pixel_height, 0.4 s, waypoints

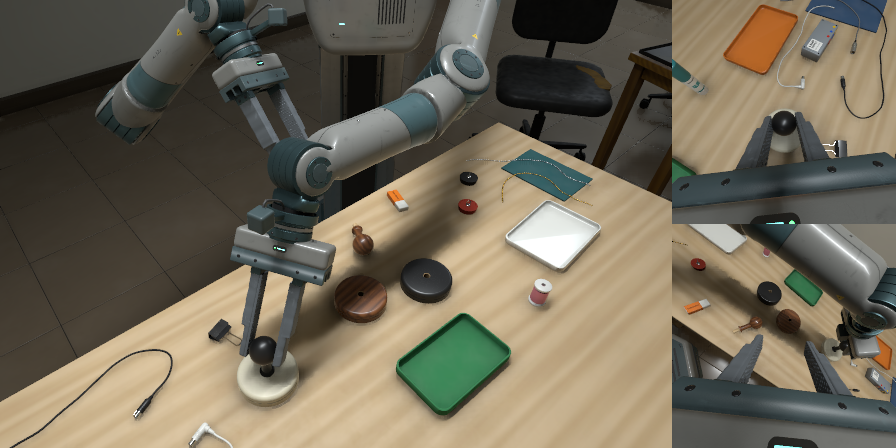R -69 440 650, 46 76 -46, -41 -28 -87, 70. L -102 573 372, -22 82 -53, -95 -7 30, 38. Camera 647, 0 67 74, 100 0 0

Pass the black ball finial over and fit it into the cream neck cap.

R294156207 L263349074500500500520
